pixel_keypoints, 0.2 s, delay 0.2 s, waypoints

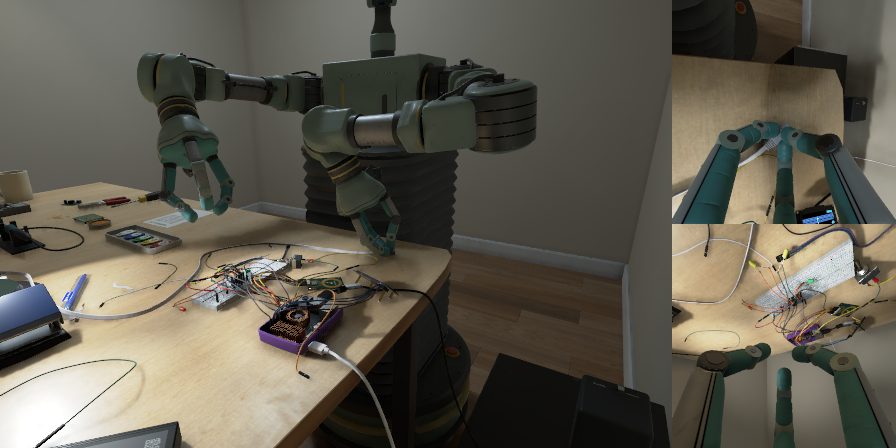R -194 -25 568, 36 90 -24, 92 -39 -10, 26, tips 0 -26 145, 16 10 145, -16 10 145. L 95 41 718, 48 84 24, 88 -45 -19, 5, tips 0 5 146, 13 -6 146, -11 -5 146. Camera 279, -3 -95 -31

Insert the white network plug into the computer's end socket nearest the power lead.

R347383519374486542397454527t500501502i505503502m495503502 L519450500554528501544534499t500492495i484508492m516508491
